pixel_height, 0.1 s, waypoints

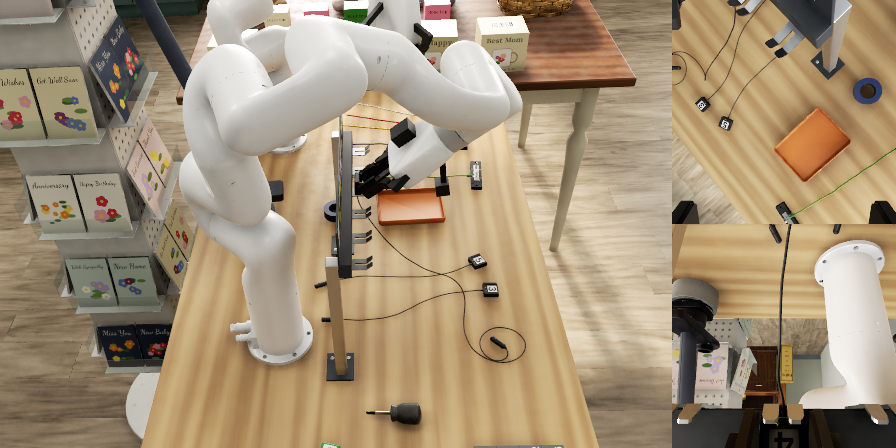R 20 730 915, -79 62 2, -2 0 -100, 29. L 75 648 1144, 0 95 -31, -70 21 68, 89. Camera 1017, -4 67 74, 100 6 0

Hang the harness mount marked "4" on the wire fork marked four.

R372179284499500500529 L394069370500500500500
